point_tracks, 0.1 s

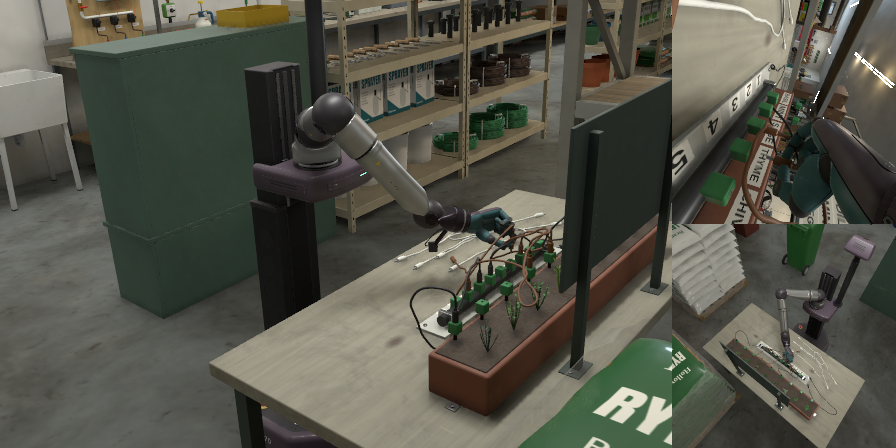R 452 51 1767, 78 53 -33, 57 -40 71, 0, tips 17 36 106, 19 57 108, 7 45 63, -10 43 56, -22 42 51. Base. Camera 845, -6 -92 -38
0: (474.1, 218.0, 1.806)
1: (512.7, 245.0, 1.759)
2: (515.8, 241.6, 1.774)
3: (0.017, 0.036, 0.106)
4: (0.019, 0.057, 0.108)
5: (0.007, 0.045, 0.063)
6: (-0.010, 0.043, 0.056)
7: (-0.022, 0.042, 0.051)
base: (0.000, 0.000, 0.000)

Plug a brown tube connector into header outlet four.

0: (473.9, 221.8, 1.810)
1: (512.4, 248.8, 1.764)
2: (515.5, 245.4, 1.778)
3: (0.020, 0.053, 0.095)
4: (0.022, 0.040, 0.097)
6: (-0.010, 0.042, 0.056)
7: (-0.021, 0.041, 0.051)
